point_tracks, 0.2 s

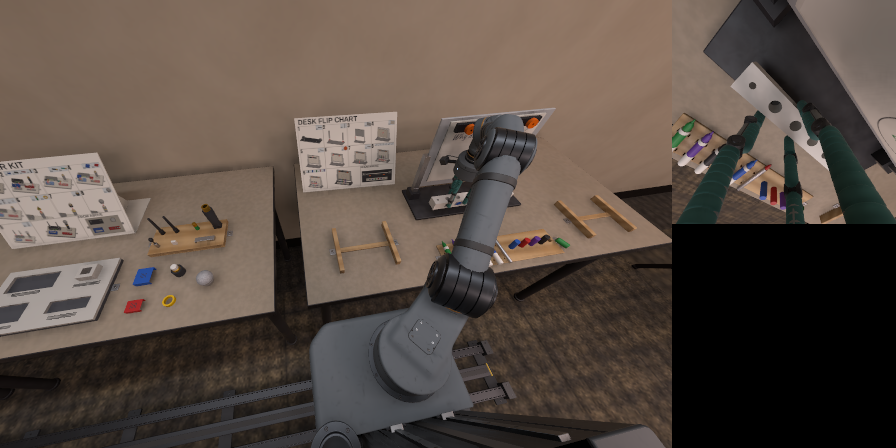R 469 -97 904, 9 58 81, -18 -79 59, 57. Base. Camera 734, 0 -61 -79
0: (465.6, 175.6, 0.807)
1: (459.1, 205.7, 0.881)
2: (449.7, 191.4, 0.927)
base: (0.000, 0.000, 0.000)

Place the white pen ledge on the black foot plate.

0: (465.2, 176.1, 0.808)
1: (458.3, 205.2, 0.886)
2: (450.0, 192.6, 0.925)
